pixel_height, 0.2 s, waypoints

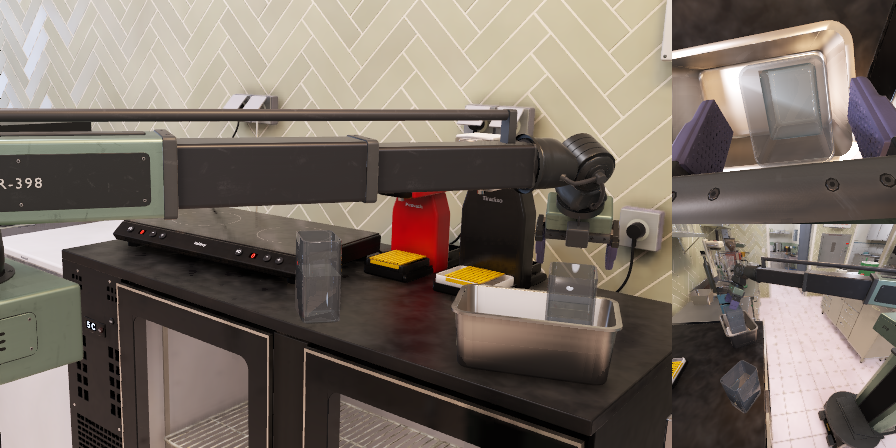R 390 287 1171, 15 86 49, 95 0 -30, 94. Base. Camera 478, 0 21 98, 100 -2 0

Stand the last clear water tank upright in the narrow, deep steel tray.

R575237217498500500500 B500500500
